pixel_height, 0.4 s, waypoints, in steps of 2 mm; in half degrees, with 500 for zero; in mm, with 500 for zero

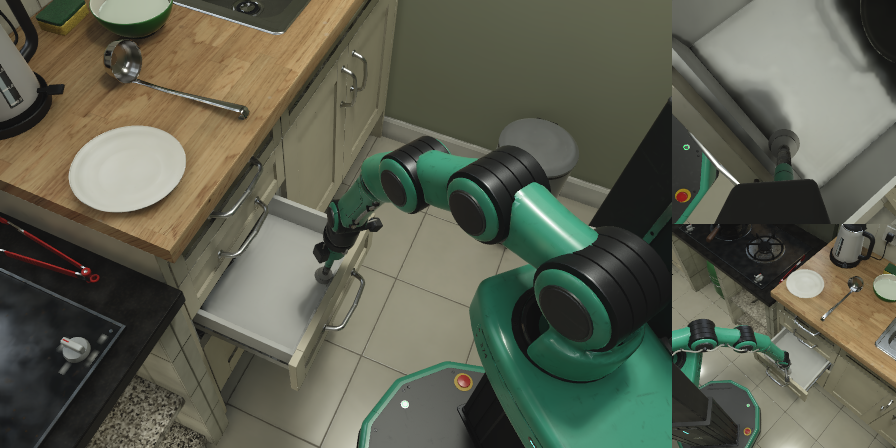R -4 1190 698, -17 98 8, -52 -15 84, 40. Camera 1715, 2 81 58, 100 -2 0

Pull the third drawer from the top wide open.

R347285262500500500500
